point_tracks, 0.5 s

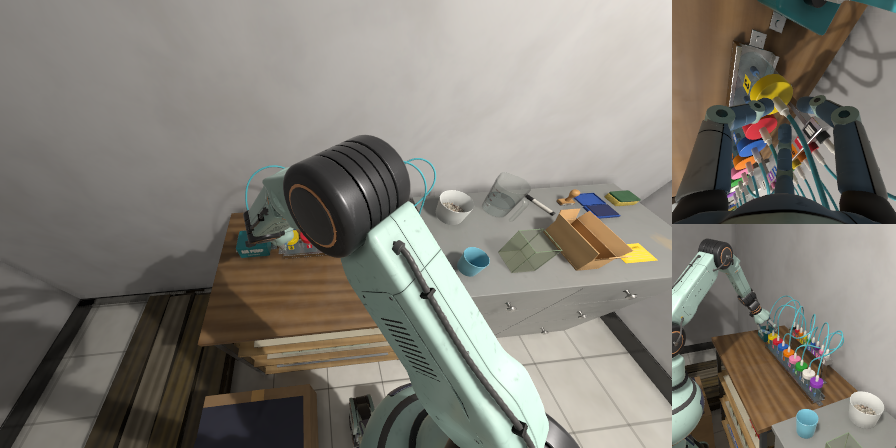R -166 26 790, 2 9 100, 5 -100 9, 32, tips 0 -22 146, 21 13 147, -22 14 147. Base. Head -6 50. Camera 1552, 0 -64 -77
0: (276.5, 228.2, 0.670)
1: (285.6, 238.3, 0.787)
2: (286.6, 222.9, 0.792)
3: (0.000, -0.022, 0.146)
4: (0.021, 0.013, 0.147)
5: (-0.022, 0.014, 0.147)
base: (0.000, 0.000, 0.000)
head: (-0.105, 0.872)

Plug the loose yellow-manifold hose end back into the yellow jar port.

0: (271.6, 239.7, 0.597)
1: (282.7, 248.1, 0.715)
2: (283.0, 232.7, 0.719)
4: (0.019, 0.011, 0.147)
5: (-0.019, 0.012, 0.147)
